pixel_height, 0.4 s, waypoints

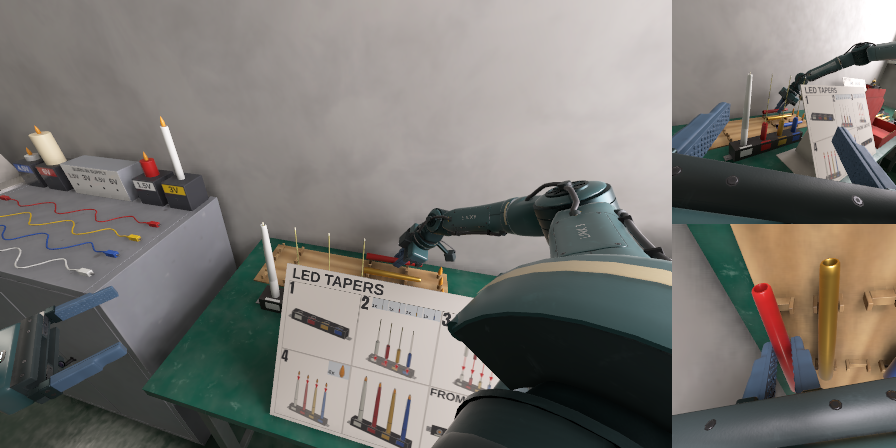R 188 564 629, -35 88 32, -25 24 -94, 17. L -336 352 259, 80 -7 59, 59 5 -80, 110. Base. Head -39 34. Camera 613, 0 56 83, 100 0 0

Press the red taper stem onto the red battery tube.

R389250108512459477483 L109320260 B500500500
